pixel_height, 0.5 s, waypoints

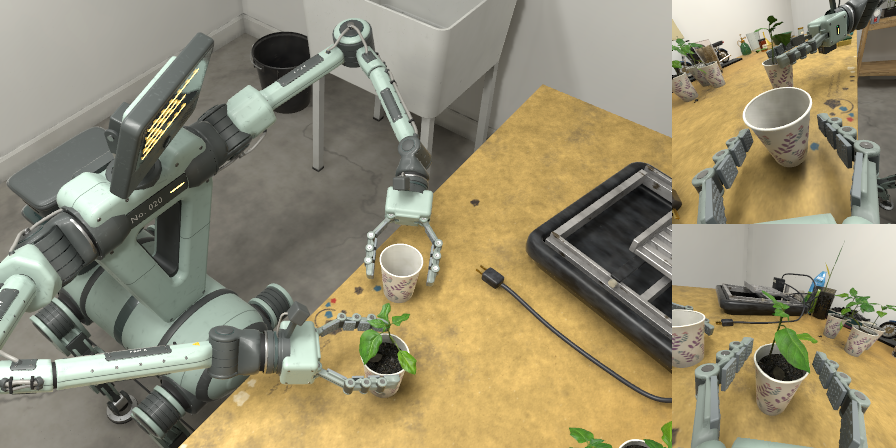R 71 906 555, 98 17 10, 10 0 -99, 88. L 109 956 743, -15 34 -93, -99 0 16, 94. Camera 1002, 0 74 67, 100 1 0

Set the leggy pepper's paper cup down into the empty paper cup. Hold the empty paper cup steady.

R384351097500500500480 L399275046500500500468
